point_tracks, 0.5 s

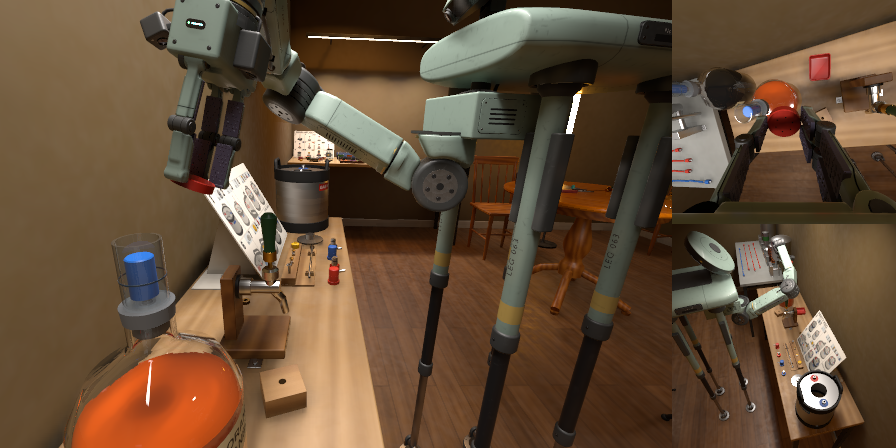R -144 -60 334, -24 97 8, 16 -4 99, 41. Base. Camera 403, 3 -96 -29
0: (219.4, 47.4, 0.324)
1: (176.1, 160.3, 0.304)
2: (211.2, 168.5, 0.364)
base: (0.000, 0.000, 0.000)

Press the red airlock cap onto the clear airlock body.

0: (169.8, 33.0, 0.279)
1: (139.7, 172.0, 0.273)
2: (191.9, 174.2, 0.321)
